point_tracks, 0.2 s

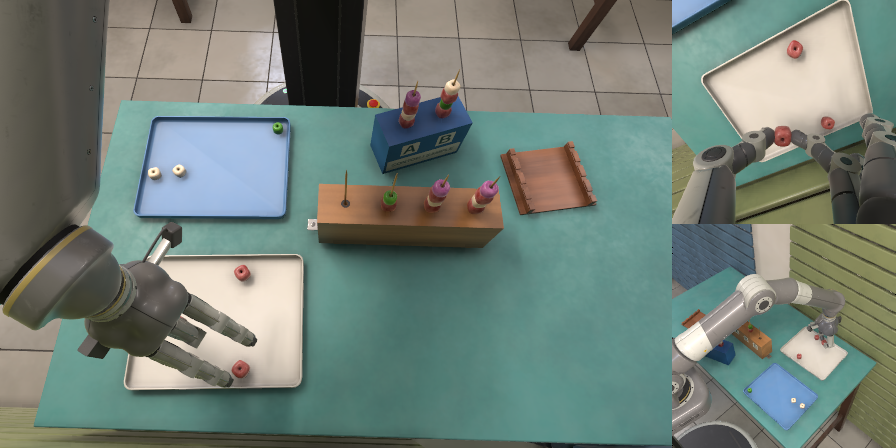R -232 142 590, 3 40 92, 88 42 -21, 18, tips 0 -23 175, 30 105 171, 0 18 177, -30 104 171. Base. Camera 1512, 1 -37 -93
0: (133.9, 304.2, 0.480)
1: (163.1, 316.0, 0.594)
2: (184.4, 328.4, 0.586)
3: (0.000, -0.023, 0.175)
4: (0.030, 0.105, 0.171)
5: (0.000, 0.018, 0.177)
6: (-0.030, 0.104, 0.171)
base: (0.000, 0.000, 0.000)

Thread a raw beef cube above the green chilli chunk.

0: (156.1, 280.3, 0.460)
1: (186.9, 298.4, 0.573)
2: (199.2, 308.2, 0.567)
3: (0.000, -0.016, 0.172)
4: (0.030, 0.098, 0.175)
5: (0.000, 0.007, 0.173)
6: (-0.030, 0.097, 0.175)
